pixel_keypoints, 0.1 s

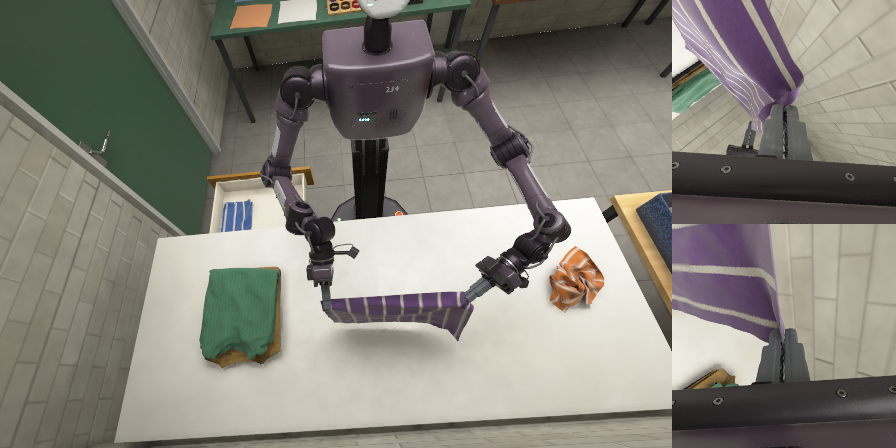R -24 222 875, 9 98 18, -4 18 -98, 2. L 360 196 857, -77 63 5, 18 29 -94, 2. Base. Camera 2014, -9 -45 -89

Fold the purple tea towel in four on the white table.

R486558516492616514491619523 L663563523630605527627602518 B500500500
